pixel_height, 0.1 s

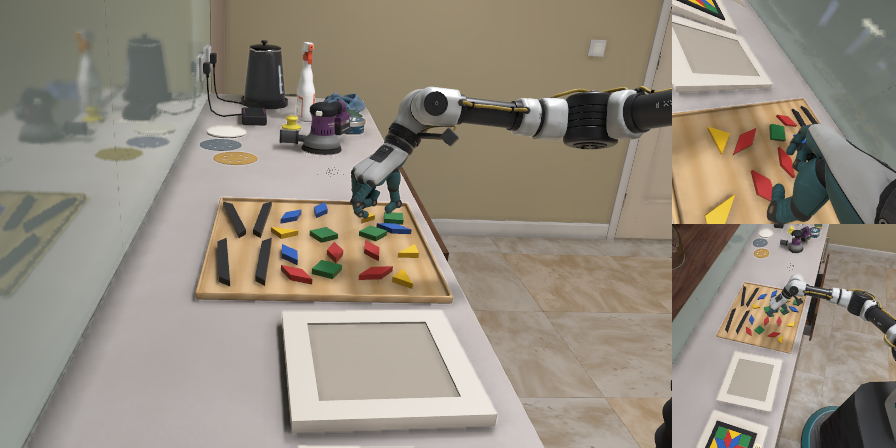R 104 458 1147, 0 100 0, -79 0 -61, 28, tips 16 16 108, 16 75 108, 6 44 74, -10 40 66, -21 39 60. Base. Camera 548, 2 38 92, 100 -6 0

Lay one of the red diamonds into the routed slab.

R373225070501497500496t500504499i501499500m500500501r499500501l500500500 B500500500
